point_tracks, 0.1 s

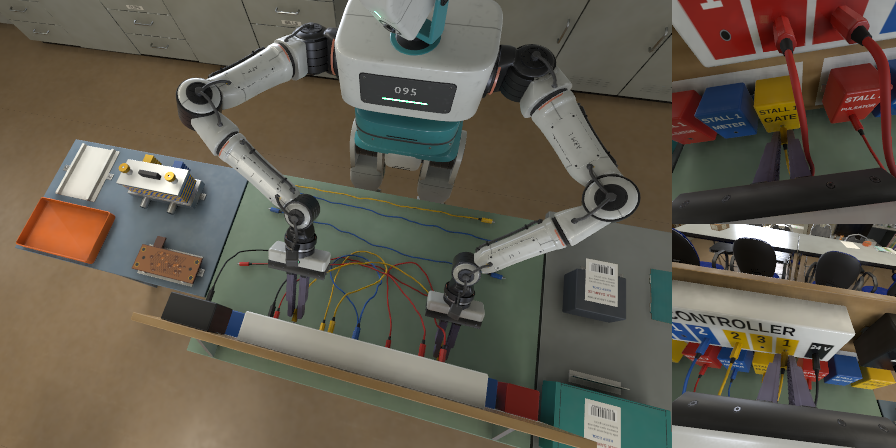R -94 206 870, -10 90 43, -96 -19 19, 13. L 272 332 951, -10 89 44, -96 -20 19, 13. Base. Camera 1096, -11 -35 -93
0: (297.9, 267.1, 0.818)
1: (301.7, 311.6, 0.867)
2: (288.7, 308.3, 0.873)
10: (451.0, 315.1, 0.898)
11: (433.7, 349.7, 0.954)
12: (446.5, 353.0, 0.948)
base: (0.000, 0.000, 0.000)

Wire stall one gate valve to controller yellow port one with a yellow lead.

0: (296.0, 271.9, 0.813)
1: (297.4, 316.0, 0.862)
2: (289.4, 313.9, 0.866)
10: (450.7, 320.1, 0.892)
11: (435.8, 355.6, 0.946)
12: (443.7, 357.6, 0.942)
